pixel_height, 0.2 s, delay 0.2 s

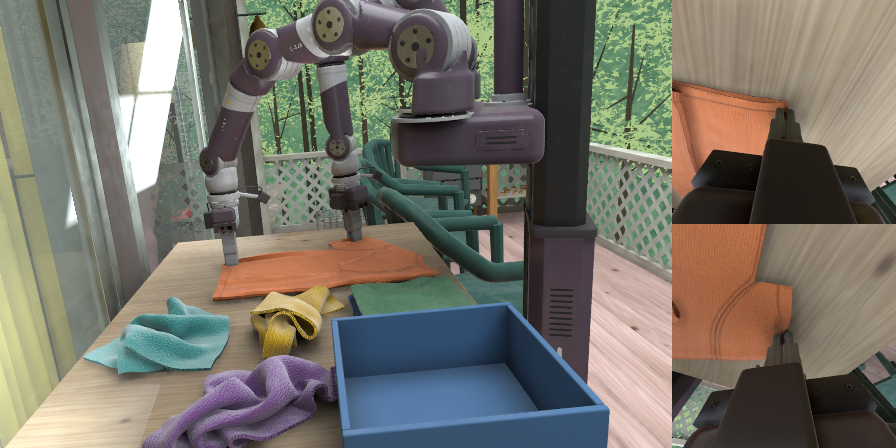R 19 358 1223, 8 100 -1, -65 6 75, 5. L -263 359 1106, 1 100 -5, -13 5 99, 3. Base. Camera 373, -2 26 97, 100 8 0

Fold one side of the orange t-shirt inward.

R355236012500500500495 L231260012500500500501 B500500500
